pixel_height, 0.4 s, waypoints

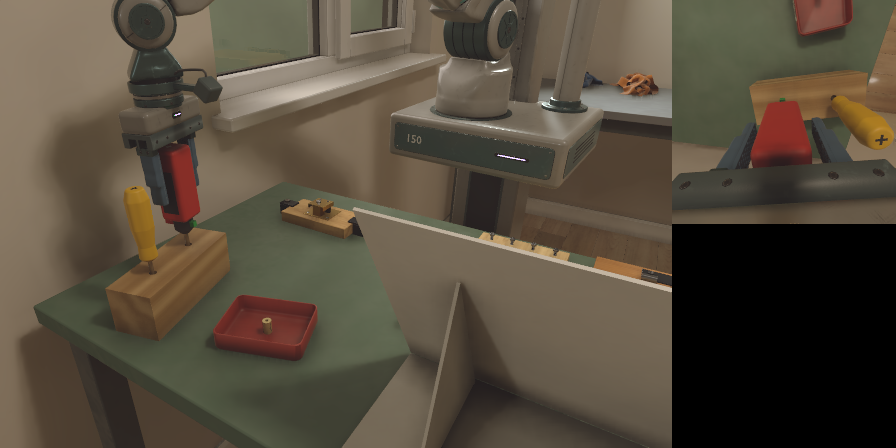R -233 260 647, 3 100 0, -35 1 -94, 62. Base. Camera 426, 0 45 90, 100 1 0

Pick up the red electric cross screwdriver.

R176190160500500500500 B500500500
